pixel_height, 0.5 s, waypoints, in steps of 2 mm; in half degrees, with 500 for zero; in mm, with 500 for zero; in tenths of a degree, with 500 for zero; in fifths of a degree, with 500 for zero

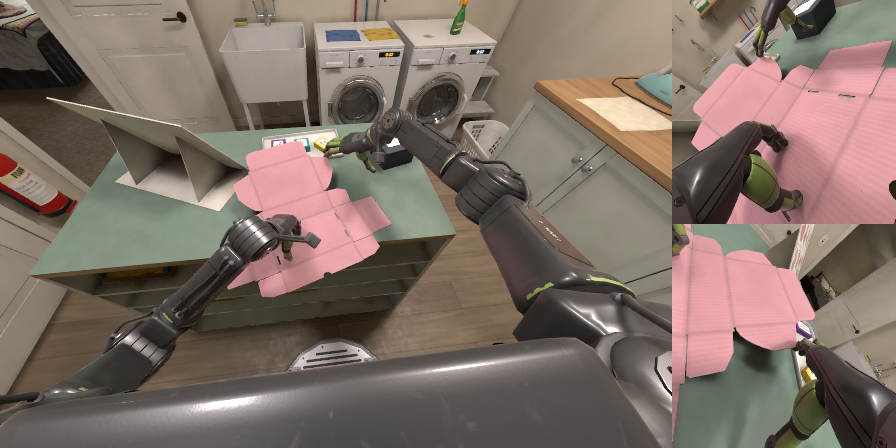R 44 503 590, -4 98 19, -95 -10 31, 96, tips 15 -36 106, 21 130 107, 4 130 108, -12 131 105, -31 125 83. L -119 536 309, 3 100 -1, -7 0 -100, 65, tips 13 -7 124, 24 -88 125, 6 -86 124, -10 -40 65, -21 -39 58. Base. Head -6 55. Camera 1403, 0 82 57, 100 0 0

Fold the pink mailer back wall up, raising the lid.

R361159467499502499500t500500500i501500500m500500500r500500500l499499500 L292247426497500501503t502501500i499499500m500498502r500500500l501500499 B500500500
